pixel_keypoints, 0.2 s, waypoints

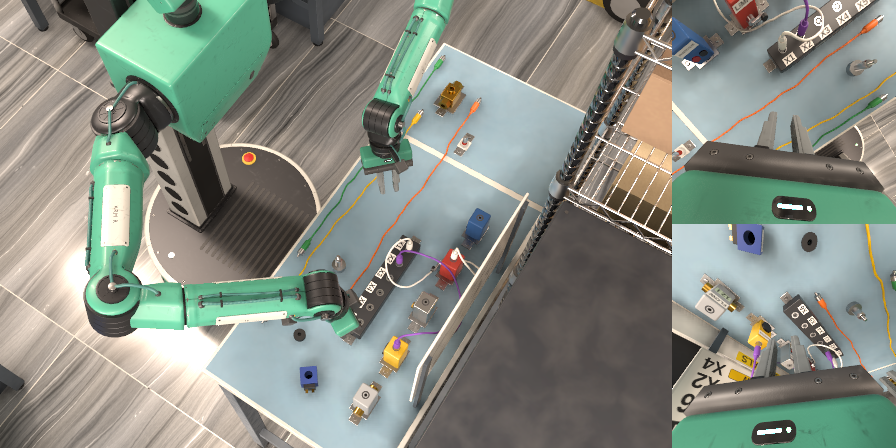R 29 199 1669, 27 33 90, -44 -79 42, 21. L 123 -87 1857, 11 67 74, -98 19 -3, 21. Base. Camera 1759, -3 -44 -90

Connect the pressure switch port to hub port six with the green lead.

R498546527502597523489572523 L571327524560363536579364534 B500499500
